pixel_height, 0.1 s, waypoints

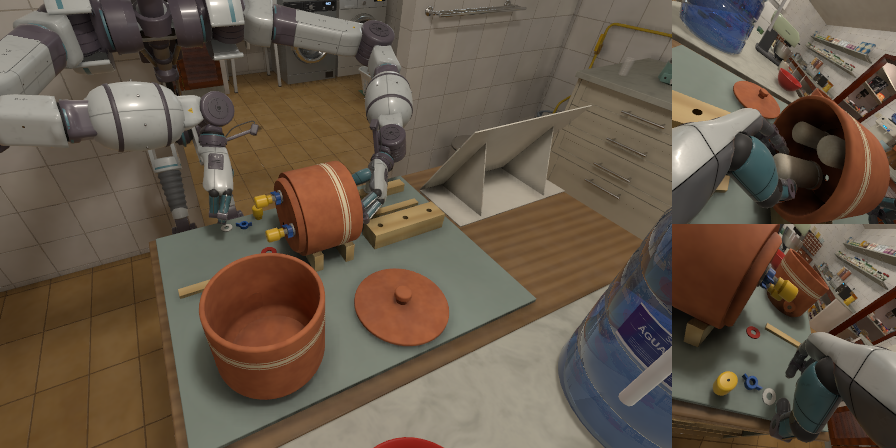R -279 592 739, -15 99 -3, 18 0 -98, 23, tips 24 28 133, 25 88 136, 8 54 93. L 21 570 752, -86 37 -36, -43 -14 89, 41, tips 21 -28 153, 30 -88 154, 5 -90 154. Base. Camera 656, 1 64 77, 100 -2 0

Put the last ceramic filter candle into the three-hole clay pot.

R221218048499500502499t500500500i500500500m500500501 L339205087500500500485t502474493i499517495m501510497 B500500500
